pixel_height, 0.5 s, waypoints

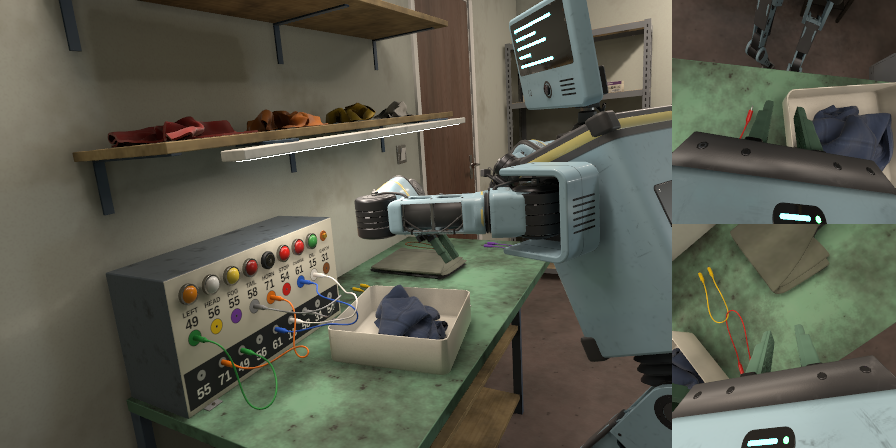R 412 346 1447, -31 82 48, 85 1 53, 30. L 275 388 1274, 43 81 -39, -66 -1 -75, 30. Base. Camera 560, -2 20 98, 99 10 0

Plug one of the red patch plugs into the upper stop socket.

R479223214500500500500 L449256172500500500500 B482490445
